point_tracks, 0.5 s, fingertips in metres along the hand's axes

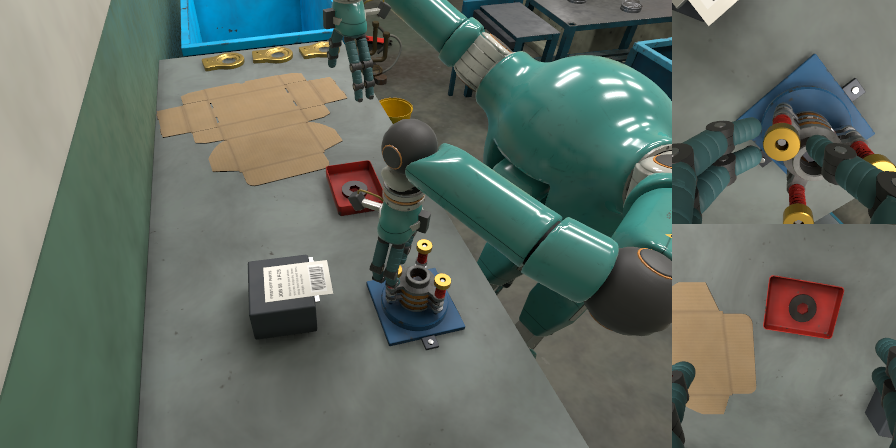R 23 -293 934, 1 72 70, 41 63 -66, 126, tips 0 -75 146, 12 74 147, -12 74 147. L 97 70 775, 1 72 69, 49 -60 63, 32, tips 0 25 145, 12 -24 147, -12 -24 147. Base. Camera 715, -1 -72 -70
0: (346.8, 12.4, 0.851)
1: (331.4, 59.9, 0.982)
2: (363.3, 91.4, 0.886)
3 thumb: (0.000, -0.075, 0.146)
4 index: (0.012, 0.074, 0.147)
5 middle: (-0.012, 0.074, 0.147)
10: (400.6, 211.3, 0.693)
11: (400.7, 255.4, 0.792)
12: (387.6, 276.3, 0.759)
13 thumb: (0.000, 0.025, 0.145)
14 index: (0.012, -0.024, 0.147)
15 middle: (-0.012, -0.024, 0.147)
base: (0.000, 0.000, 0.000)

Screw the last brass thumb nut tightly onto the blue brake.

0: (346.6, 13.0, 0.852)
1: (331.3, 60.3, 0.983)
2: (363.1, 91.8, 0.887)
10: (398.9, 212.1, 0.693)
11: (382.0, 257.0, 0.790)
12: (404.1, 275.8, 0.761)
14 index: (0.012, -0.025, 0.147)
